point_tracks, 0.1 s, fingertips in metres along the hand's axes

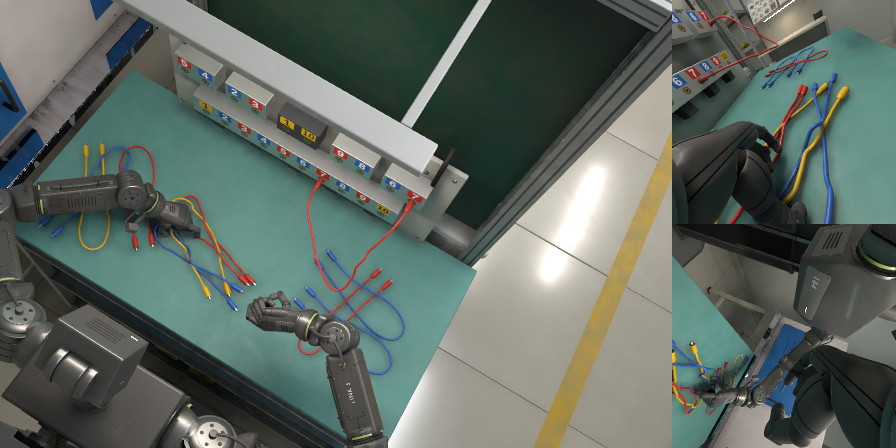R -155 154 1495, -43 -64 63, -90 35 -26, 14, tips 14 21 90, 14 58 92, 5 37 62, -8 34 56, -18 32 50. L -387 31 1773, -7 55 83, -100 -3 -6, 41, tips 11 -3 99, 13 -77 99, 5 -36 62, -8 -34 56, -17 -33 50. Base. Camera 1710, 13 -37 -92
0: (283.2, 338.7, 1.419)
1: (268.5, 293.1, 1.500)
2: (253.5, 299.2, 1.491)
3 thumb: (0.014, 0.021, 0.090)
4 index: (0.014, 0.058, 0.092)
5 middle: (0.005, 0.037, 0.062)
6 ring: (-0.008, 0.034, 0.056)
7 little: (-0.018, 0.032, 0.050)
10: (174.0, 207.8, 1.673)
11: (167.3, 235.1, 1.771)
12: (192.2, 235.7, 1.775)
13 thumb: (0.011, -0.003, 0.099)
14 index: (0.013, -0.077, 0.099)
15 middle: (0.005, -0.036, 0.062)
16 ring: (-0.008, -0.034, 0.056)
17 little: (-0.017, -0.033, 0.050)
base: (0.000, 0.000, 0.000)

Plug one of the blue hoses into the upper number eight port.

0: (283.0, 339.0, 1.419)
1: (268.4, 293.4, 1.499)
2: (253.2, 299.6, 1.490)
4 index: (0.013, 0.058, 0.091)
7 little: (-0.017, 0.032, 0.050)
10: (168.5, 209.3, 1.644)
11: (162.4, 237.0, 1.742)
12: (187.8, 237.5, 1.745)
13 thumb: (0.013, -0.003, 0.098)
